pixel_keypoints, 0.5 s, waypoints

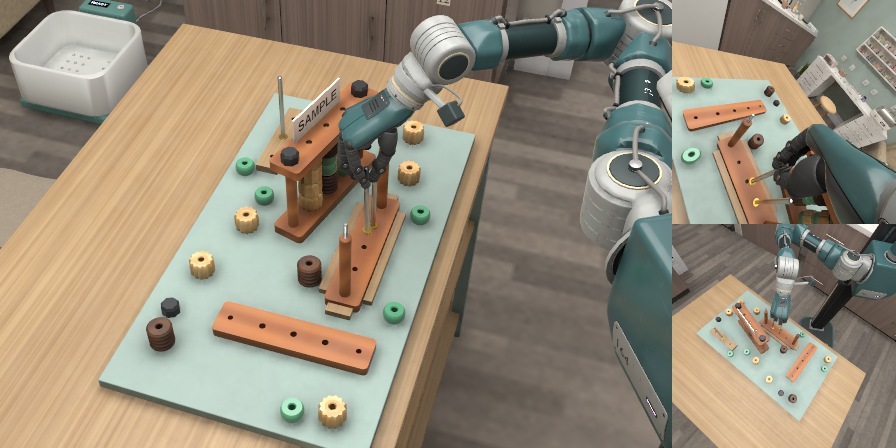R 46 -71 1283, 1 69 73, -97 17 -15, 0, tips 15 39 124, 24 52 125, 6 51 125, -10 42 61, -21 40 55. Base. Camera 1064, 0 -69 -72

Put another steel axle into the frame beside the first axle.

R532346509537437509524440509t500505498i499497499m500497499r500500500l500500500 B500500500
